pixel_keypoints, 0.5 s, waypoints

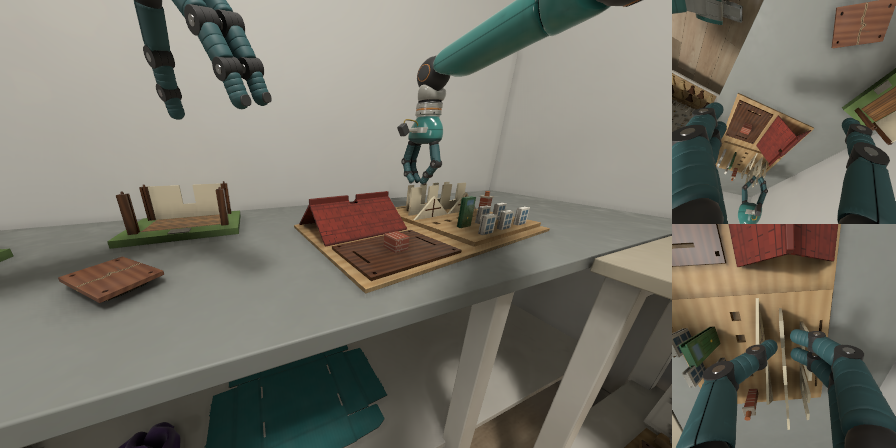R 222 -123 597, -1 94 35, -46 -31 83, 14, tips 0 -16 145, 12 15 146, -12 15 147. L -137 -131 234, 14 85 50, -82 -18 54, 126, tips 0 75 145, 12 -74 147, -12 -74 147. Base. Head -46 18. Camera 186, 0 -95 -31

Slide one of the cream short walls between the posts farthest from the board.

R587373514585445517577442506t500500500i500500500m500500500 L302098502 B500500500
